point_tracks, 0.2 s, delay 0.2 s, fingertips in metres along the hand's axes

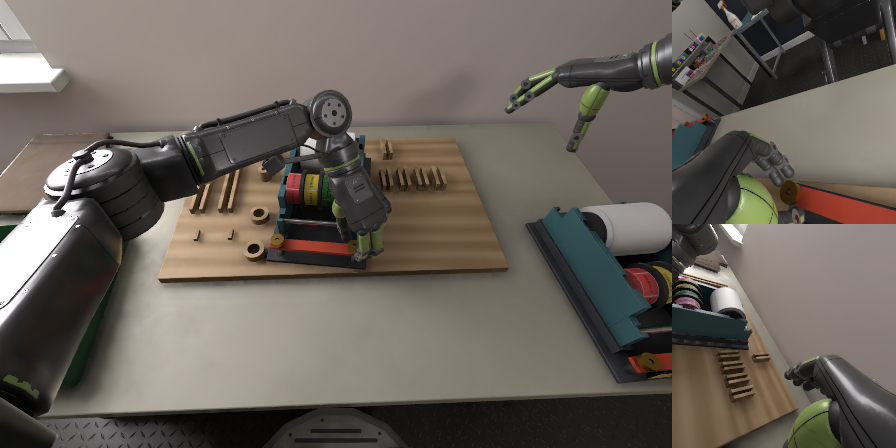R 351 -169 546, -18 56 81, -68 -66 30, 96, tips 15 -12 123, 21 106 124, 4 107 126, -12 107 121, -28 104 102. L 32 35 569, 0 62 79, -58 -64 50, 30, tips 16 -24 124, 23 -69 125, 5 -68 125, -10 -40 59, -22 -40 52. Base. Head 0 52. Camera 545, 0 -62 -79
0: (601.6, 54.7, 0.449)
1: (572.1, 144.1, 0.528)
2: (512.2, 105.2, 0.563)
3 thumb: (0.015, -0.012, 0.123)
4 index: (0.021, 0.106, 0.124)
5 middle: (0.004, 0.107, 0.126)
6 ring: (-0.012, 0.107, 0.121)
7 little: (-0.028, 0.104, 0.102)
10: (356.6, 196.4, 0.475)
11: (344.7, 233.5, 0.582)
12: (361.9, 252.2, 0.557)
13 thumb: (0.016, -0.024, 0.124)
14 index: (0.023, -0.069, 0.125)
15 middle: (0.005, -0.068, 0.125)
16 ring: (-0.010, -0.040, 0.059)
17 little: (-0.022, -0.040, 0.052)
base: (0.000, 0.000, 0.000)
head: (-0.001, 0.900)

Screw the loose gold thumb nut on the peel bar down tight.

0: (601.3, 54.7, 0.449)
1: (571.9, 144.1, 0.528)
2: (512.0, 105.2, 0.563)
3 thumb: (0.015, -0.013, 0.123)
5 middle: (0.004, 0.107, 0.125)
6 ring: (-0.012, 0.106, 0.121)
7 little: (-0.028, 0.105, 0.102)
10: (356.8, 196.8, 0.475)
11: (340.0, 238.1, 0.575)
12: (366.2, 247.2, 0.564)
13 thumb: (0.015, -0.024, 0.124)
14 index: (0.023, -0.069, 0.126)
15 middle: (0.006, -0.069, 0.125)
16 ring: (-0.010, -0.040, 0.063)
17 little: (-0.021, -0.039, 0.059)
